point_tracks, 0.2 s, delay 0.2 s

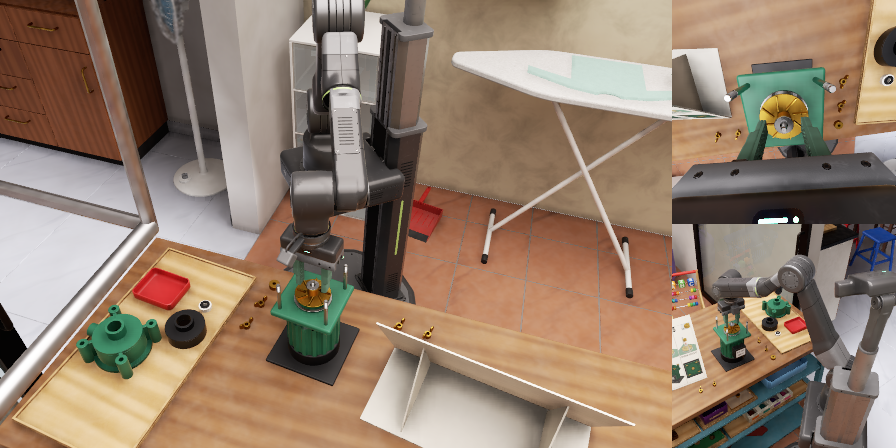R -46 114 1094, -1 74 67, -92 -27 28, 44. Base. Camera 1037, 2 -74 -67
0: (310.8, 236.6, 1.013)
1: (326.6, 285.2, 1.086)
2: (297.1, 275.6, 1.103)
base: (0.000, 0.000, 0.000)

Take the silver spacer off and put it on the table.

0: (310.8, 237.3, 1.015)
1: (317.3, 282.8, 1.092)
2: (306.3, 279.2, 1.099)
